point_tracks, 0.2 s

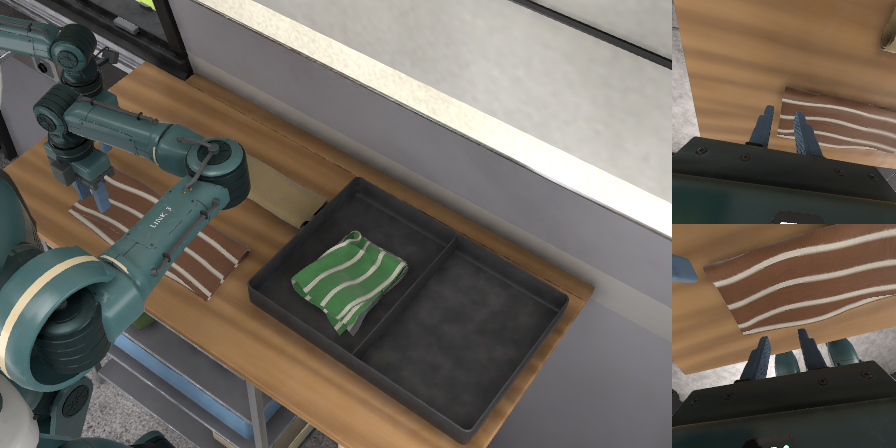R -418 -45 1584, 5 64 77, 79 44 -42, 39. L -433 -150 1672, 0 68 73, 80 44 -41, 29. Base. Camera 1290, 0 -63 -78
0: (73.8, 148.1, 1.492)
1: (80.9, 189.6, 1.597)
2: (104.4, 204.4, 1.572)
10: (84.0, 88.4, 1.584)
11: (106.7, 145.8, 1.662)
12: (87.9, 135.0, 1.682)
base: (0.000, 0.000, 0.000)

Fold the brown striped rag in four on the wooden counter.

0: (68.0, 145.3, 1.504)
1: (75.4, 186.7, 1.609)
2: (98.6, 201.3, 1.584)
10: (87.2, 92.3, 1.589)
11: (109.6, 149.3, 1.667)
12: (90.9, 138.5, 1.687)
